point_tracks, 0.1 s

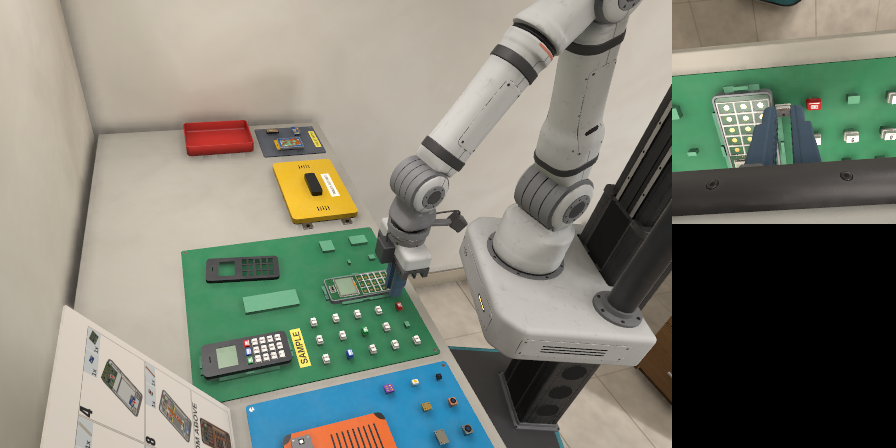R 105 113 856, -10 78 62, 30 62 -73, 11. Camera 645, 9 -78 -62
0: (405.3, 234.8, 0.781)
1: (389.5, 279.0, 0.867)
2: (396.1, 291.3, 0.844)

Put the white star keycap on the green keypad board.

0: (400.8, 228.2, 0.796)
1: (385.7, 272.3, 0.882)
2: (391.8, 283.6, 0.861)
